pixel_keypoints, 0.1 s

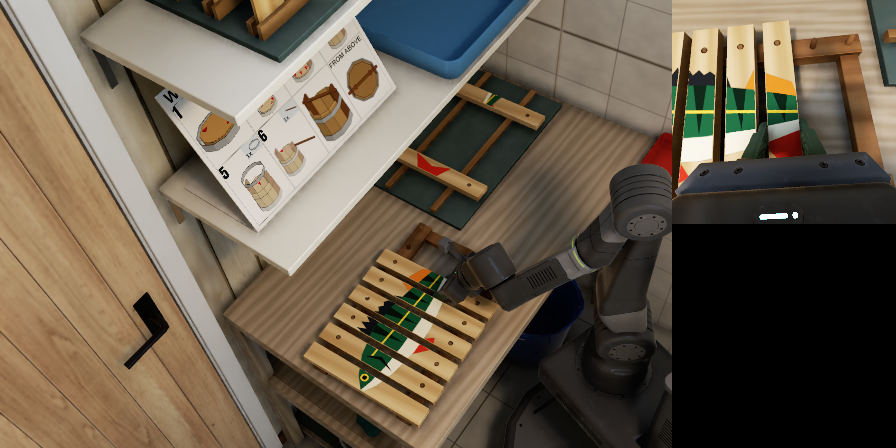R 248 145 1816, -31 28 91, 58 -70 41, 42. Base. Camera 1604, -14 -59 -80

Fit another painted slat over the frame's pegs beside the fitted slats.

R630577501597612499616575502 B500500500
